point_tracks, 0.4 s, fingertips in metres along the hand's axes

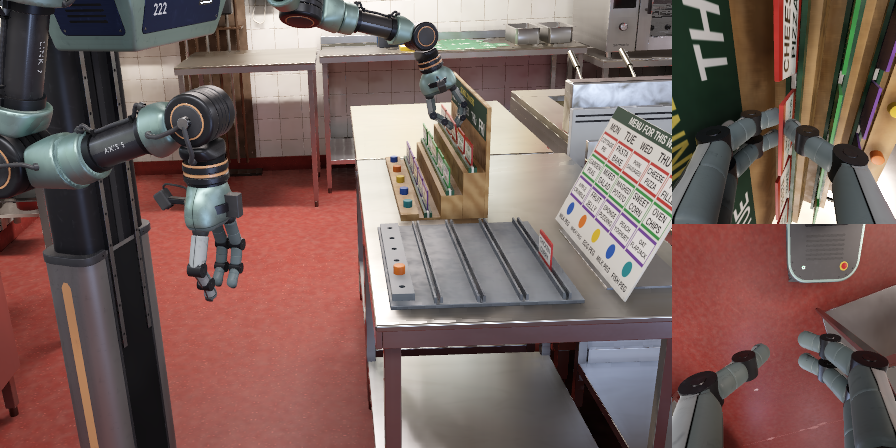R -164 81 1024, 4 94 35, 32 -34 88, 26, tips 0 -22 146, 12 21 147, -12 21 147. L 296 -258 1872, 40 84 37, -92 36 16, 0, tips 0 7 146, 12 -10 146, -12 -9 147. Base. Camera 594, -4 -94 -35
0: (208.0, 199.6, 0.982)
1: (208.6, 288.5, 1.004)
2: (224.0, 274.8, 1.044)
3 thumb: (0.000, -0.022, 0.146)
4 index: (0.012, 0.021, 0.147)
5 middle: (-0.012, 0.021, 0.147)
10: (435.3, 78.2, 1.827)
11: (448.0, 122.9, 1.873)
12: (455.4, 119.9, 1.870)
13 thumb: (0.000, 0.007, 0.146)
14 index: (0.012, -0.010, 0.146)
15 middle: (-0.012, -0.009, 0.147)
base: (0.000, 0.000, 0.000)

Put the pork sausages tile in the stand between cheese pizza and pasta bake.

0: (208.0, 199.7, 0.982)
1: (208.7, 288.5, 1.004)
2: (224.0, 274.8, 1.044)
3 thumb: (0.000, -0.023, 0.146)
4 index: (0.012, 0.021, 0.146)
5 middle: (-0.012, 0.021, 0.146)
10: (434.3, 81.6, 1.832)
11: (450.4, 124.9, 1.877)
12: (457.5, 121.1, 1.875)
13 thumb: (0.000, -0.003, 0.141)
14 index: (0.012, -0.003, 0.143)
15 middle: (-0.012, -0.002, 0.144)
